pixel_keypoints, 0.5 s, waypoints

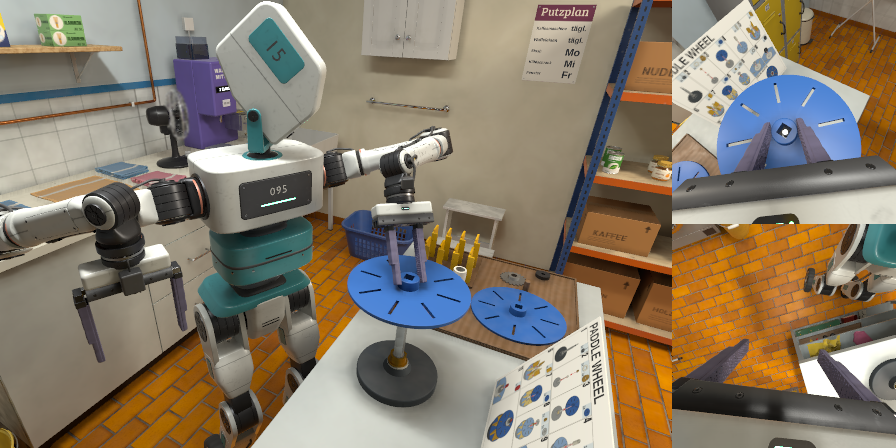R -350 205 717, -3 90 44, 80 -24 54, 128. L 161 119 865, 9 98 -15, -98 6 -20, 47. Base. Camera 768, 3 -90 -44

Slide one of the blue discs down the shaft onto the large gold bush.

R295584500 L560570560554648564577644560 B500500500
